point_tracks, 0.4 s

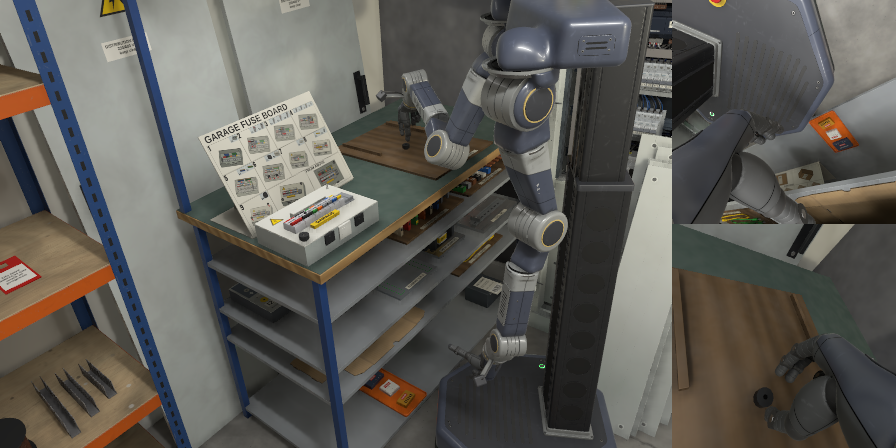R 236 -301 1870, 10 86 50, -7 -49 87, 37, tips 15 20 124, 24 73 126, 6 73 125, -10 40 66, -21 39 60. L 344 372 1503, -55 2 84, -58 -73 -36, 96, tips 15 12 123, 21 -106 124, 4 -106 125, -13 -107 122, -28 -104 102. Base. Camera 1616, -10 -86 -50
0: (403.7, 98.7, 1.810)
1: (406.7, 136.5, 1.845)
2: (403.7, 130.4, 1.895)
3: (0.015, 0.020, 0.124)
4: (0.024, 0.073, 0.126)
5: (0.006, 0.073, 0.125)
6: (-0.010, 0.040, 0.066)
7: (-0.021, 0.039, 0.060)
10: (497.6, 369.8, 1.402)
11: (451.6, 346.8, 1.482)
12: (473.1, 374.3, 1.524)
13: (0.015, 0.012, 0.123)
14: (0.021, -0.106, 0.124)
15: (0.004, -0.106, 0.125)
16: (-0.013, -0.107, 0.122)
17: (-0.028, -0.104, 0.102)
base: (0.000, 0.000, 0.000)

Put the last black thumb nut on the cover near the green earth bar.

0: (403.9, 98.7, 1.809)
1: (406.9, 136.5, 1.844)
2: (403.9, 130.5, 1.893)
5: (0.006, 0.074, 0.126)
10: (497.6, 369.7, 1.403)
11: (451.6, 346.8, 1.482)
12: (473.1, 374.2, 1.524)
